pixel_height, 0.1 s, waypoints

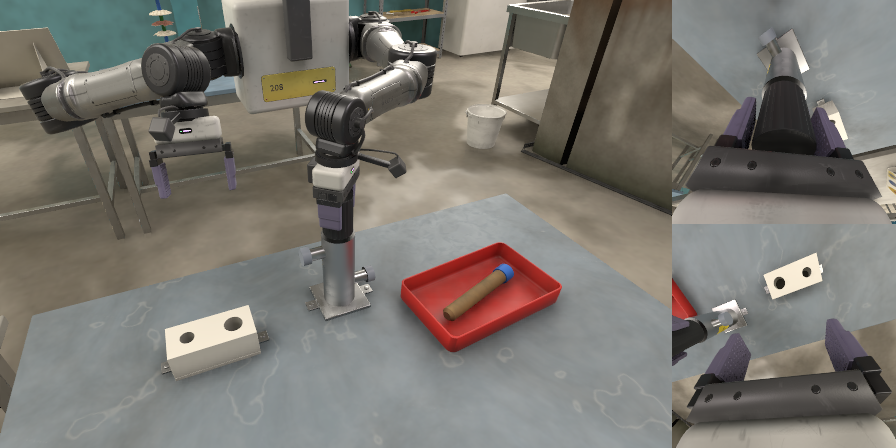R -228 332 577, 7 94 -33, -98 0 -21, 94. L -6 412 616, 0 100 0, -33 0 -94, 64. Camera 632, -1 58 81, 100 2 0

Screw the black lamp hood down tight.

R198184301500498500500 L337210219500470499500
